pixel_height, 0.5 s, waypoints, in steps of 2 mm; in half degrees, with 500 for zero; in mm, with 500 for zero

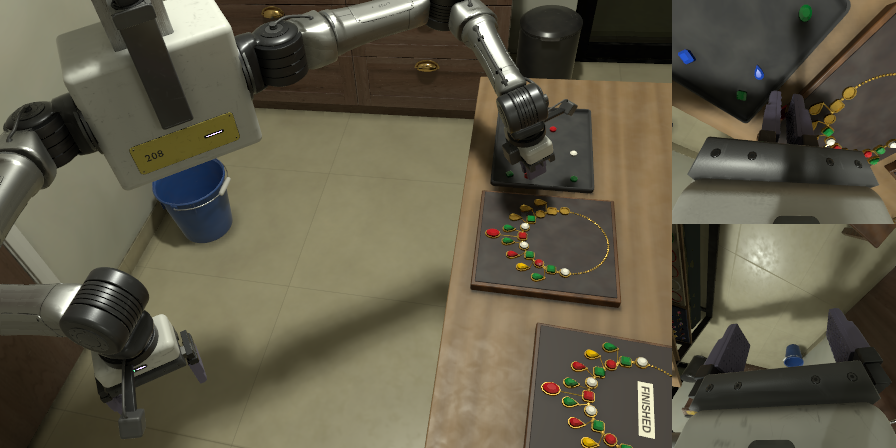R -323 689 367, 0 100 0, -92 0 -40, 94. L 295 871 896, 25 96 8, 31 0 -95, 11. Camera 1742, -9 74 67, 99 13 0

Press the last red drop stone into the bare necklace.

R159382527 L521201430500530500489
